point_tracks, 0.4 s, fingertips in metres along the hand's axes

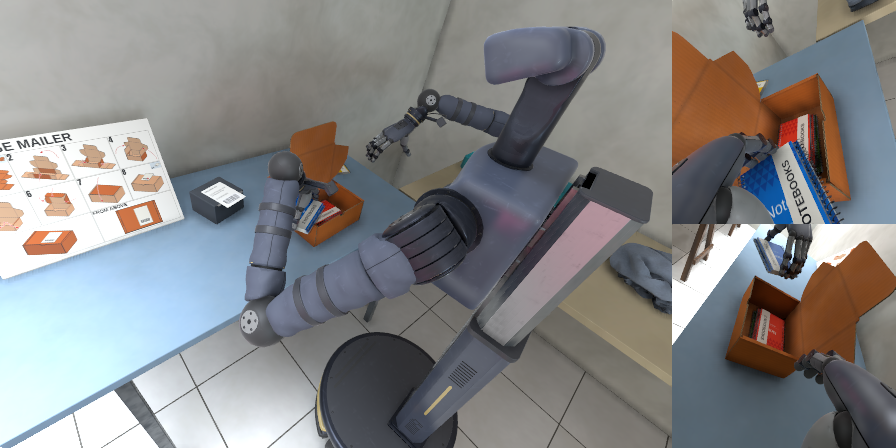R 191 -229 1112, -14 74 65, -89 20 -42, 96, tips 15 -32 111, 21 125 112, 4 126 113, -13 126 109, -30 122 88. L -86 -32 873, -14 73 66, -33 60 -73, 96, tips 15 23 117, 21 -115 119, 4 -115 120, -12 -115 117, -28 -106 101. Base. Camera 703, 15 -74 -65
0: (398.6, 125.7, 1.034)
1: (402.4, 156.1, 1.137)
2: (375.5, 159.9, 1.088)
3 thumb: (0.015, -0.032, 0.111)
4 index: (0.021, 0.125, 0.112)
5 middle: (0.004, 0.126, 0.113)
6 ring: (-0.013, 0.126, 0.109)
7 little: (-0.030, 0.122, 0.088)
10: (307.5, 175.2, 0.794)
11: (294.9, 224.1, 0.831)
12: (311.8, 200.0, 0.916)
13 thumb: (0.015, 0.023, 0.117)
14 index: (0.021, -0.115, 0.119)
15 middle: (0.004, -0.115, 0.120)
16 ring: (-0.012, -0.115, 0.117)
17 little: (-0.028, -0.106, 0.101)
base: (0.000, 0.000, 0.000)

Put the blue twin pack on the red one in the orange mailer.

0: (398.6, 125.7, 1.034)
1: (402.4, 156.1, 1.137)
2: (375.6, 159.8, 1.088)
3 thumb: (0.014, -0.032, 0.111)
4 index: (0.021, 0.125, 0.111)
5 middle: (0.004, 0.126, 0.112)
6 ring: (-0.012, 0.126, 0.109)
10: (326.3, 162.4, 0.868)
11: (308.6, 205.5, 0.909)
12: (333.0, 189.6, 0.985)
13 thumb: (0.012, 0.007, 0.122)
14 index: (0.021, -0.102, 0.124)
15 middle: (0.004, -0.107, 0.122)
16 ring: (-0.012, -0.109, 0.119)
17 little: (-0.028, -0.107, 0.100)
